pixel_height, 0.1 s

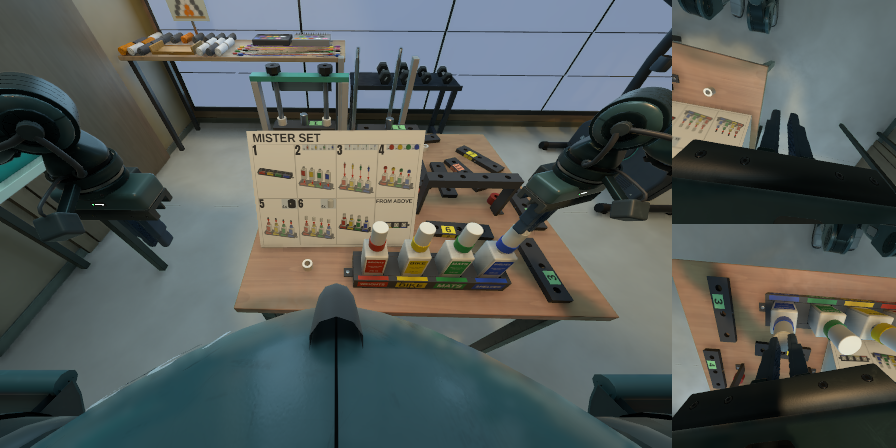R 367 345 286, 0 100 1, -96 0 -28, 12. L -299 315 233, 0 100 1, -100 0 1, 12. Base. Head 0 50. Camera 548, 0 77 64, 100 0 0

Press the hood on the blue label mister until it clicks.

R526224207500500501532 L158237234500500500500 B500500500 E500500
